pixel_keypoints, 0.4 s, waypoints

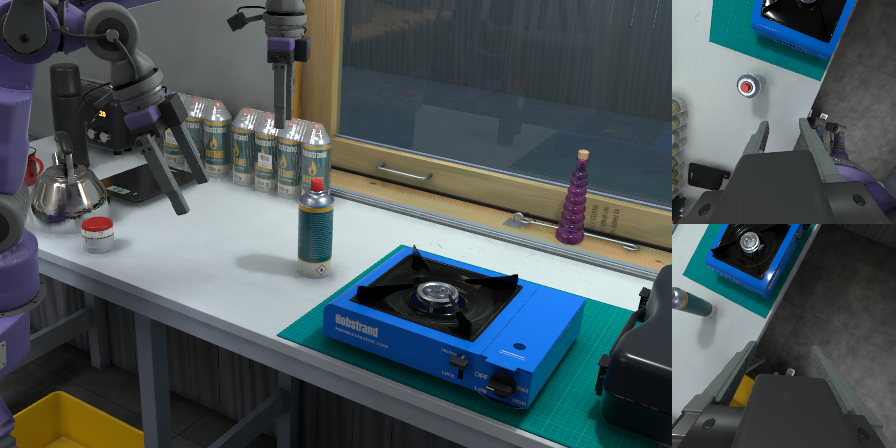R -204 -48 1107, 35 83 43, -16 51 -85, 80. L -89 -180 1327, -4 92 40, -15 39 -91, 44. Camera 1503, 4 -92 -40

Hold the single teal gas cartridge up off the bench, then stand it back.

R344387621393445617392493626 L463238528463349528461334527
